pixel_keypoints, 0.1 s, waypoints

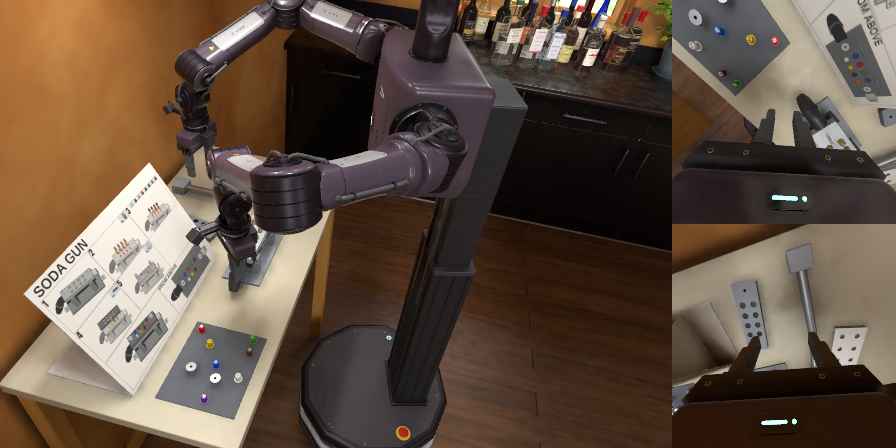R -371 -160 1346, -9 75 65, 40 -57 71, 68. L -222 104 1105, -9 75 66, -53 -59 61, 25. Base. Camera 1812, 9 -75 -66

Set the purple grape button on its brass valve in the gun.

R360354500355423500374400500 L387546442386596447394617446 B500500500
